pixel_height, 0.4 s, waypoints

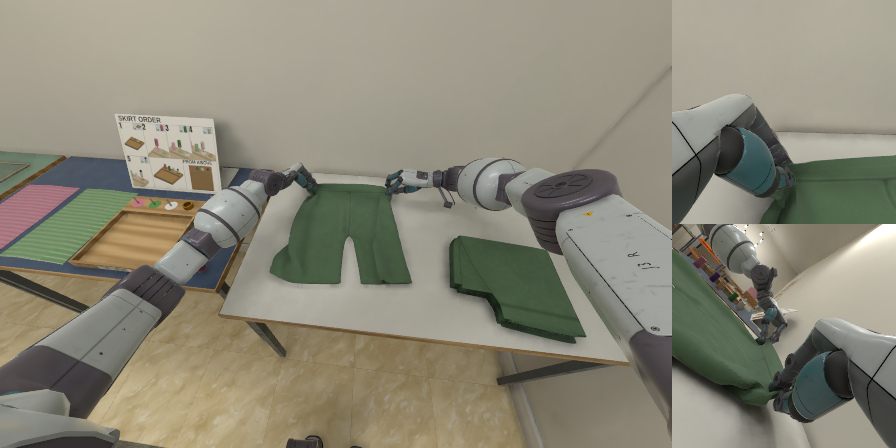R 223 608 708, -54 76 36, -81 -59 4, 0, tips 20 46 154, 35 61 154, 5 61 153. L -96 620 752, 62 77 18, 9 16 -98, 0, tips 21 -46 154, 26 -65 155, 6 -60 155. Base. Camera 662, 0 76 65, 100 0 0

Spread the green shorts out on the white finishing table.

R390189054500500500501t505529489i493482492m501493497 L312184042500500500533t501515499i505480500m500476499 B500500500
